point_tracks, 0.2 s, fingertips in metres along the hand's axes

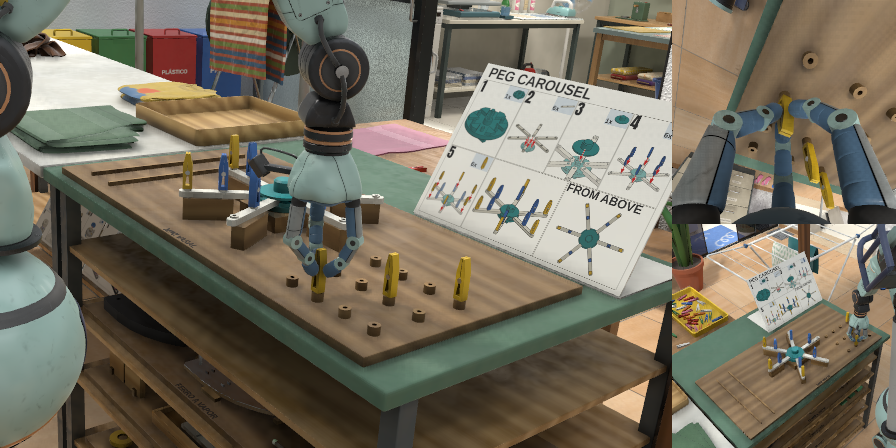R -21 50 1073, -7 94 33, 78 -15 61, 10, tips 0 -10 146, 13 6 146, -13 6 146. Base. Camera 1302, 8 -94 -32
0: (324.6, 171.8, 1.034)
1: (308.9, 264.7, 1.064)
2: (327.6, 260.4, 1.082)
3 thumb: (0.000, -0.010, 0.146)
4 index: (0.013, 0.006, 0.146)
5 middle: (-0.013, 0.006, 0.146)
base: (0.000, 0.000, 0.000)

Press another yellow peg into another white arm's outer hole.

0: (324.6, 171.8, 1.034)
1: (312.0, 263.9, 1.067)
2: (324.4, 261.1, 1.079)
3 thumb: (0.000, -0.004, 0.142)
4 index: (0.000, 0.001, 0.140)
5 middle: (0.001, 0.001, 0.140)
